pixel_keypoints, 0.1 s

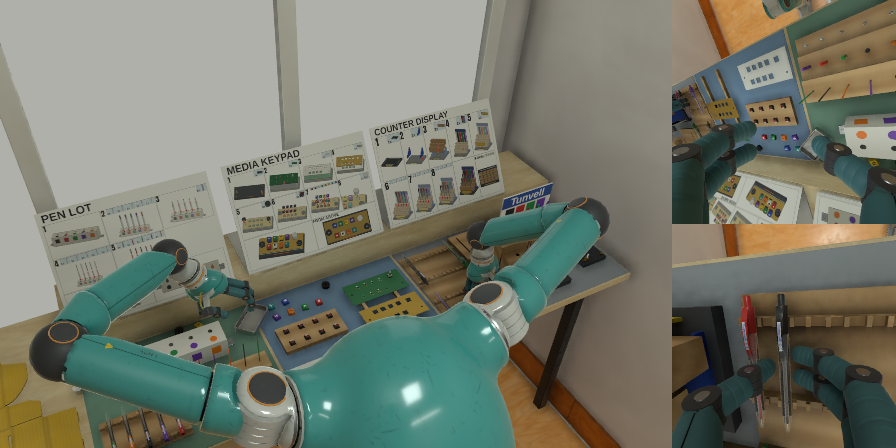R 411 194 1728, 20 70 69, -87 44 -20, 14, tips 0 -16 146, 12 15 147, -12 15 147. L -224 188 1395, 44 53 73, -88 41 24, 50, tips 0 34 145, 12 -33 147, -12 -32 146. Base. Camera 1259, 0 -78 -63

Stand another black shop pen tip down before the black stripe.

R645560500650599500642606501t500505500i500495500m500495500 L368587500386633501414614500t500500500i500501500m500500500 B500500500
